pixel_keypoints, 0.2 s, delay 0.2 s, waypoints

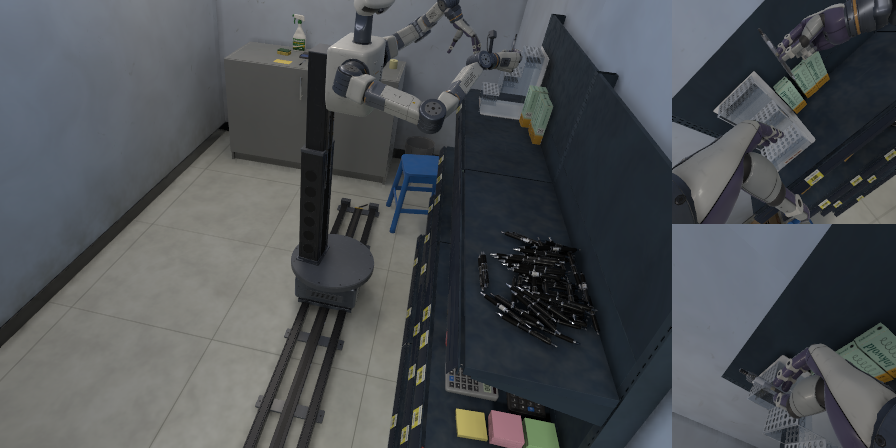R 713 -694 1889, 38 -51 77, 92 31 -25, 5, tips 13 34 125, 23 54 126, 6 55 125, -10 43 57, -22 41 52. L 558 -754 2054, -6 82 58, -94 -24 23, 96, tips 15 12 123, 21 -106 124, 4 -106 125, -13 -107 122, -28 -104 102. Base. Camera 1890, 6 -81 -58

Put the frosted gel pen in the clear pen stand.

R671254499672243498675244500t502511497i499496498m499495497r500500500l501499500 L631201499612241499638247500 B500509546
